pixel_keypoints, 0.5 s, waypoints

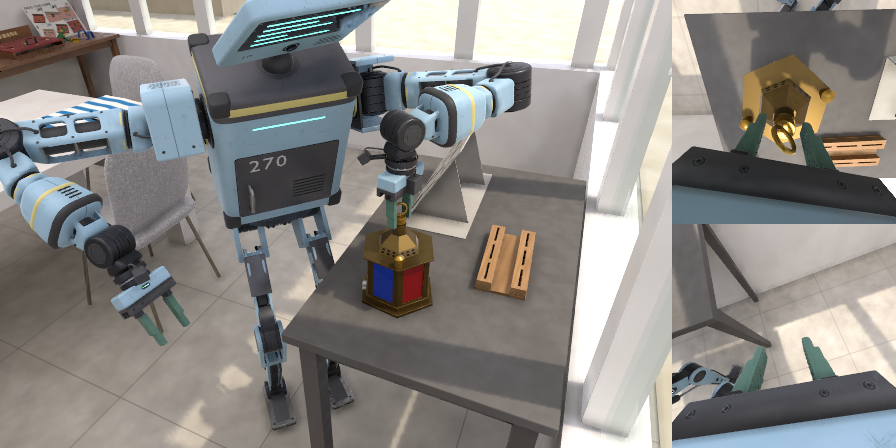R -334 217 982, 53 83 17, -54 48 -69, 50. L 142 -15 1080, 4 83 55, 64 -44 62, 48. Base. Camera 806, -4 -83 -55

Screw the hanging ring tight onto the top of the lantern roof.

R302586500350641500323673500 L563417499554478504569499495 B500500500
